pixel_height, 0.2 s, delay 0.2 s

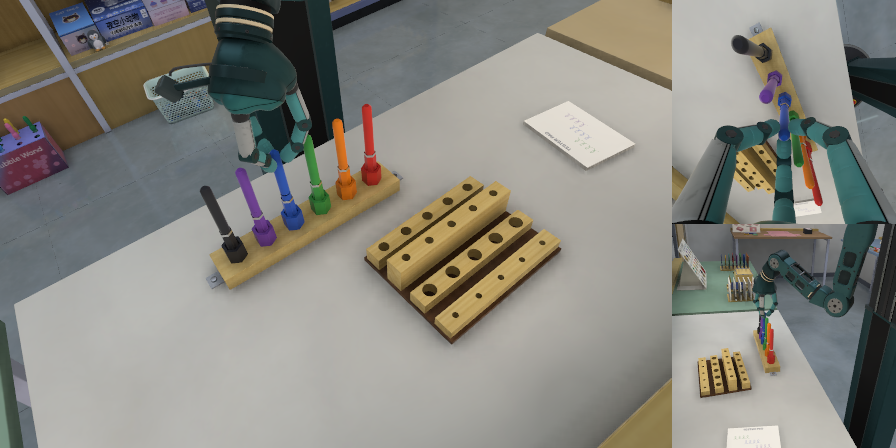R -126 375 439, 0 100 0, 33 0 94, 13, tips 0 -15 152, 13 8 153, -13 8 152. Camera 546, -9 77 64, 99 11 0

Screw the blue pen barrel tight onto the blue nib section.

R273153170500551500487t500514493i481489489m518489489
